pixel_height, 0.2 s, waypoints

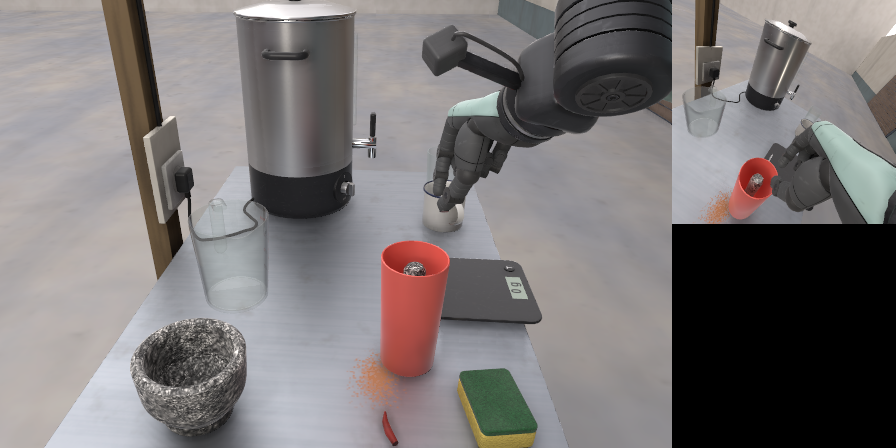R 116 234 503, -25 96 15, -3 -16 99, 4, tips 16 32 123, 16 60 124, 6 44 73, -10 40 65, -21 40 58. Camera 504, 0 48 88, 100 0 0

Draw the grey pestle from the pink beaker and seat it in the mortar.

R439204248504490501510t499494502i499508502m500500501r500500501l500499501
